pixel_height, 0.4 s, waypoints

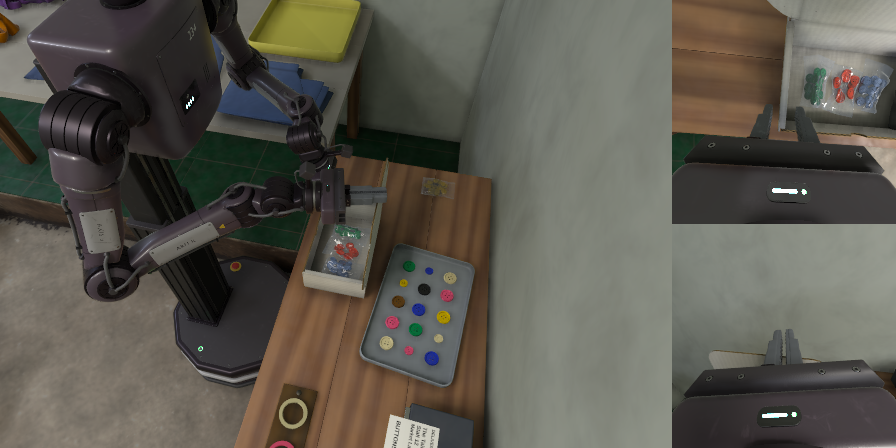R 89 685 561, 100 0 3, 3 0 -100, 5. L -4 913 746, 35 93 -8, -22 0 -98, 32. Base. Camera 997, 0 81 58, 100 0 0

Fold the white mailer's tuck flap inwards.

R383197302500500500503 L335198066500500501497 B500500500
